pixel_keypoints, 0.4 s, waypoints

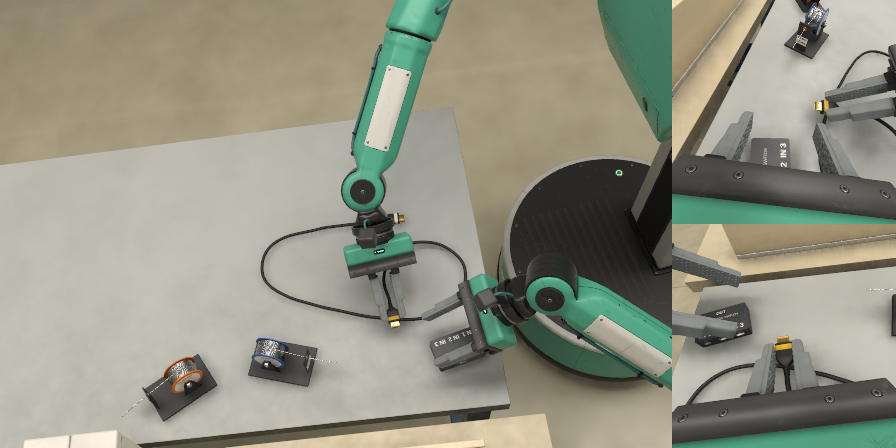R 93 144 1280, 23 96 14, -97 23 0, 19. L 160 181 1228, -73 45 51, -18 -85 49, 68. Camera 1234, -11 -49 -87

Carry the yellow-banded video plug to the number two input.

R542522500565623500552628500 L666619499596628499611704500
